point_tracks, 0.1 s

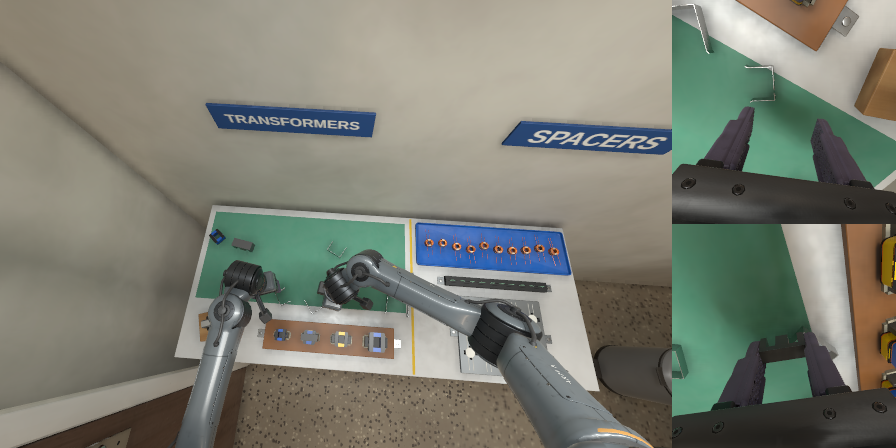R -18 215 865, -15 33 93, -22 91 -36, 41. L -206 195 837, 0 35 93, -97 24 -9, 61. Base. Head 0 69. Camera 1733, 0 -36 -93
0: (335.0, 289.4, 0.753)
1: (331.4, 284.0, 0.876)
2: (326.8, 304.2, 0.853)
10: (253.8, 283.1, 0.725)
11: (251.2, 293.1, 0.834)
12: (278.3, 286.1, 0.841)
base: (0.000, 0.000, 0.000)
head: (0.001, 1.201)

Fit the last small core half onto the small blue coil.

0: (319.6, 300.1, 0.726)
1: (322.3, 293.7, 0.848)
2: (312.0, 310.6, 0.831)
10: (239.8, 268.0, 0.744)
11: (239.2, 281.0, 0.852)
12: (265.3, 271.6, 0.861)
